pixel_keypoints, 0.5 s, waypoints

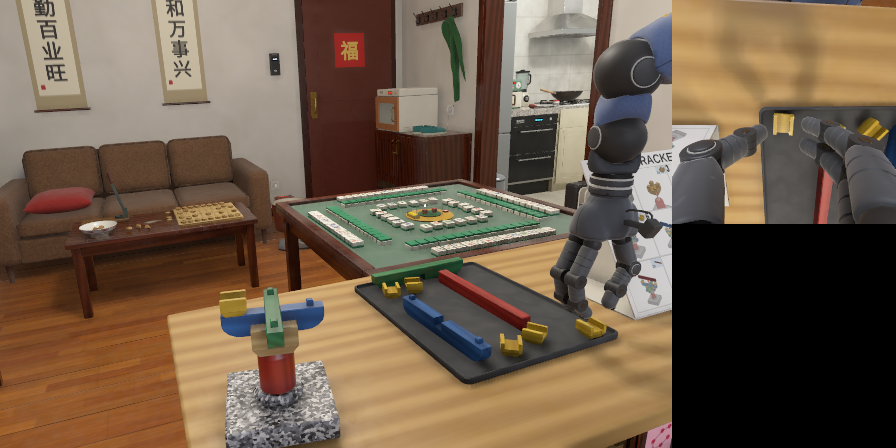R 422 124 822, 0 96 27, -94 9 -32, 43, tips 0 -33 177, 15 32 178, -15 32 178. Base. Camera 430, -4 -96 -27

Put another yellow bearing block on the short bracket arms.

R763536511766635509741642513t500504500i500495500m500495500 B500500500
